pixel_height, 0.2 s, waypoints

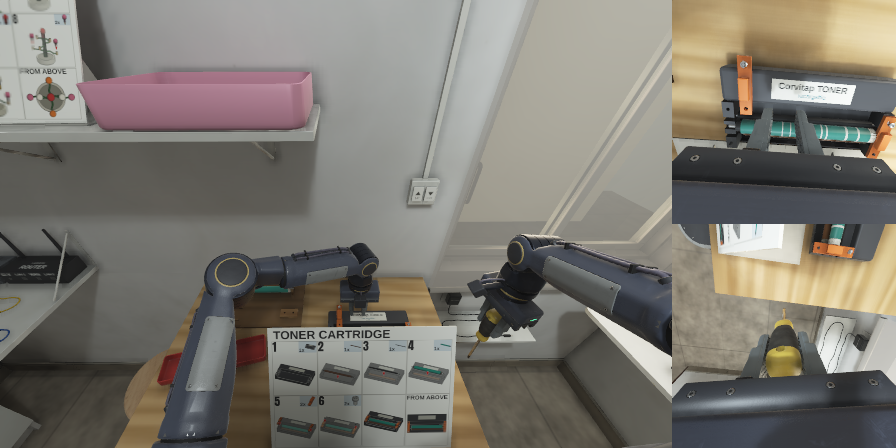R 357 519 315, 0 100 0, -22 0 98, 32. L 67 668 451, 0 100 0, 100 0 1, 26. Base. Camera 765, 0 59 81, 100 0 0

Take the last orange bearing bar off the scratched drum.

R489324246500500500468 L375315097 B500500500
